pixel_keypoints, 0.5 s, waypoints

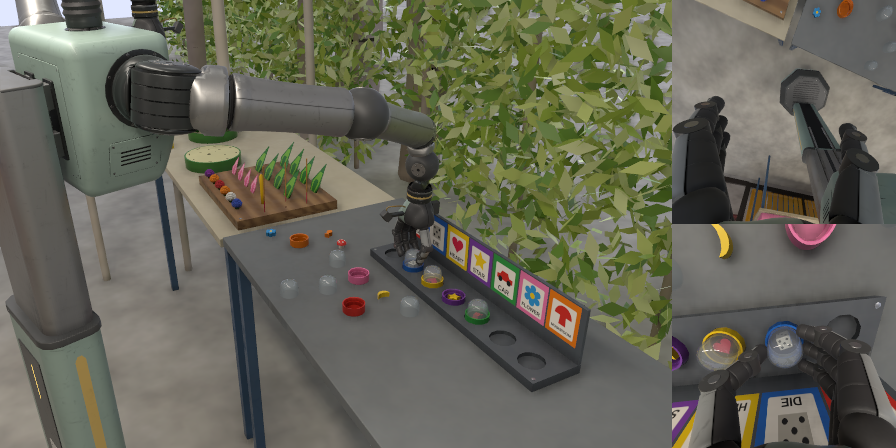R 191 72 1523, -3 89 46, -43 -42 80, 38, tips 0 -27 145, 23 23 146, 0 28 147, -23 23 145. L -440 -347 1504, 2 91 42, 69 29 -67, 126, tips 0 76 145, 23 -74 147, 0 -74 147, -23 -74 147. Base. Camera 780, -2 -90 -43

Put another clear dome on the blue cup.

R580477500583551498569533502t500498500i500502500m500503501r500502500 L312209500 B500500500
